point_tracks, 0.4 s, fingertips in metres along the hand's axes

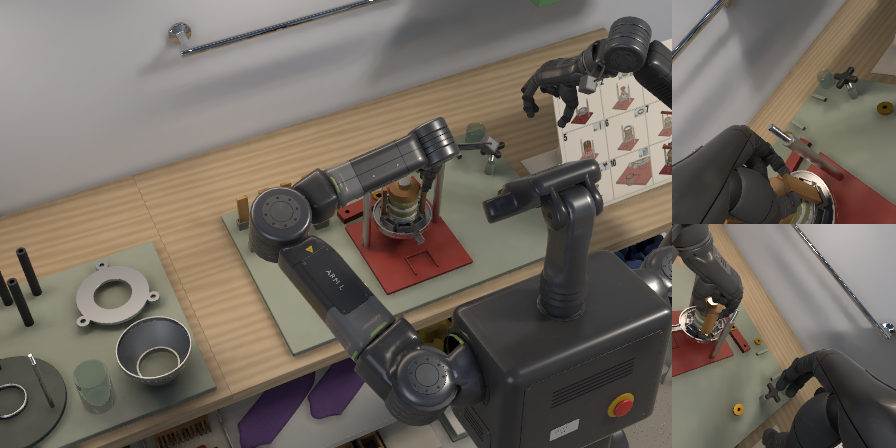R 391 -202 1730, 1 67 74, -82 -42 39, 43, tips 15 18 124, 23 76 125, 6 76 125, -9 40 66, -21 39 59. L 168 -83 1777, -1 66 75, 6 75 -66, 7, tips 15 -32 124, 15 -64 126, 7 -44 64, -10 -42 58, -22 -41 52. Base. Camera 1434, -1 -67 -74
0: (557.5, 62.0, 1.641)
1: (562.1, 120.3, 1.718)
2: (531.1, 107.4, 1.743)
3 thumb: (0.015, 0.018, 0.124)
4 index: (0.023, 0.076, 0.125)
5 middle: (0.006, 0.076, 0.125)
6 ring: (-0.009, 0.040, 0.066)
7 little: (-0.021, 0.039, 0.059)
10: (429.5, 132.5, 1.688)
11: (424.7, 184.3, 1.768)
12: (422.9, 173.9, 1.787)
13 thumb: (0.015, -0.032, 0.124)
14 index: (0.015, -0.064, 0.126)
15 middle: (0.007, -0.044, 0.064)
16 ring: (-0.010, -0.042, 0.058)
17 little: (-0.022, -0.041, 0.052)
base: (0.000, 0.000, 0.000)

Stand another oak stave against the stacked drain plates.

0: (557.5, 62.0, 1.642)
1: (562.0, 120.3, 1.718)
2: (531.2, 107.4, 1.743)
7 little: (-0.022, 0.039, 0.060)
10: (429.1, 138.0, 1.698)
11: (424.1, 187.8, 1.781)
12: (422.8, 180.3, 1.794)
13 thumb: (0.016, -0.040, 0.122)
14 index: (0.016, -0.056, 0.124)
16 ring: (-0.010, -0.041, 0.058)
17 little: (-0.021, -0.041, 0.052)
